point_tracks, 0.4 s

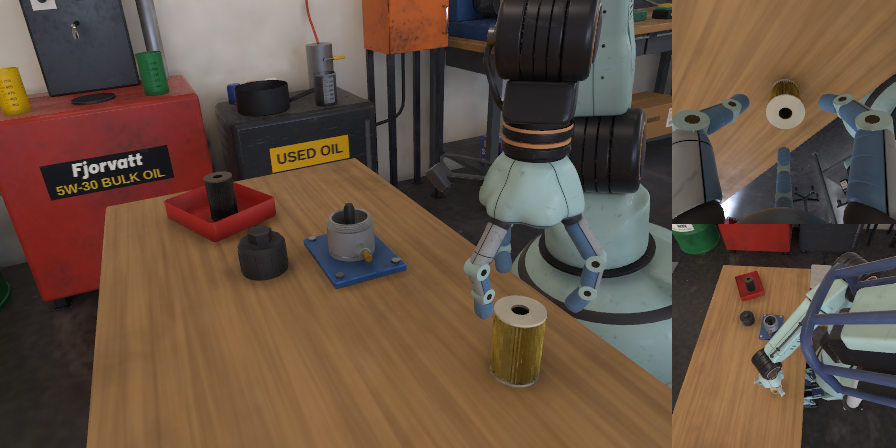R 194 67 542, 7 89 44, 85 -29 45, 88, tips 0 -52 147, 45 26 146, -45 26 146. Base. Camera 427, -8 -89 -44
0: (530.5, 180.3, 0.489)
1: (482.8, 304.7, 0.518)
2: (552.7, 269.6, 0.566)
3: (0.000, -0.052, 0.147)
4: (0.045, 0.026, 0.146)
5: (-0.045, 0.026, 0.146)
base: (0.000, 0.000, 0.000)

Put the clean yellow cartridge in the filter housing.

0: (530.7, 184.3, 0.491)
1: (488.4, 306.2, 0.522)
2: (549.9, 274.9, 0.565)
3: (0.000, -0.043, 0.147)
4: (0.037, 0.021, 0.146)
5: (-0.037, 0.021, 0.146)
